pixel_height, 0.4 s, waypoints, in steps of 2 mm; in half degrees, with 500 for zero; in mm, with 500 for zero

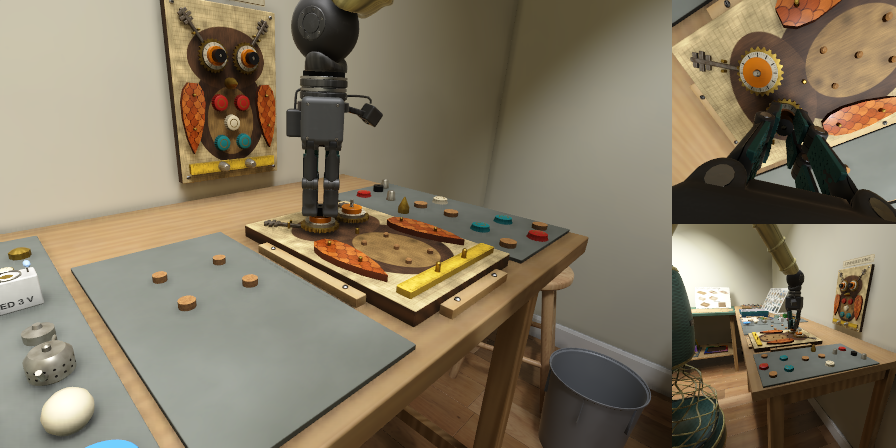R -18 162 548, -1 100 0, 2 0 -100, 18. Camera 1008, 1 34 94, 100 -3 0

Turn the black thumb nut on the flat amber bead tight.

R319199423500429499515
